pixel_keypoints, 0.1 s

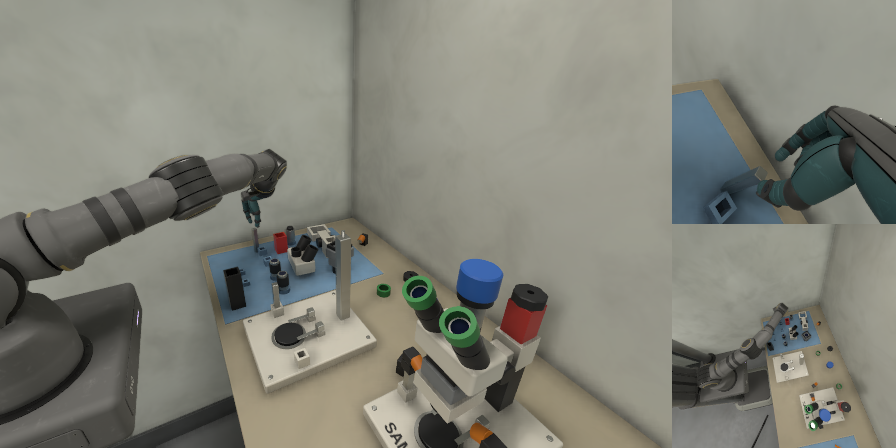R -244 -7 937, 1 90 44, -69 -31 65, 14, tips 13 21 105, 13 58 105, 6 37 62. Base. Camera 1284, -1 -90 -44

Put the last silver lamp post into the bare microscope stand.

R412441504421502501414495507t500500500i500500500m500500500 B500500500
